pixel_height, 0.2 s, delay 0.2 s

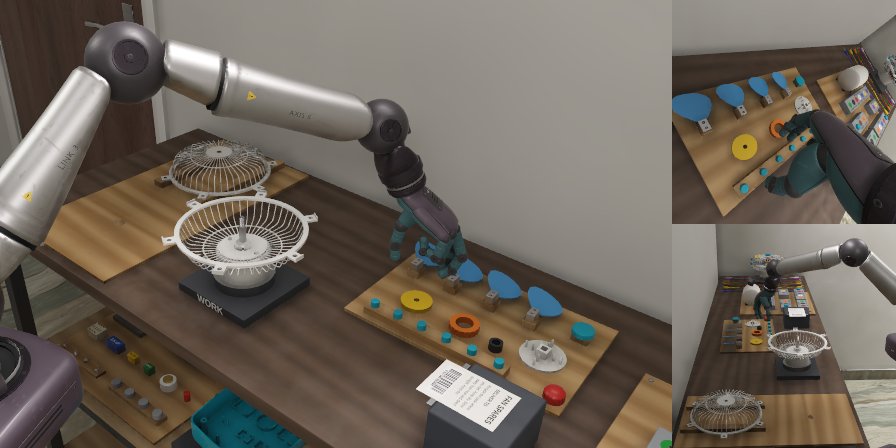R 150 630 938, -18 98 2, 97 18 -17, 62, tips 15 8 124, 24 85 126, 6 86 126, -10 40 66, -21 39 60. Base. Camera 751, 2 52 86, 100 -3 0

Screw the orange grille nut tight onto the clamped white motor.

R464295072498499482499t500501500m500499500r500500500l500500500
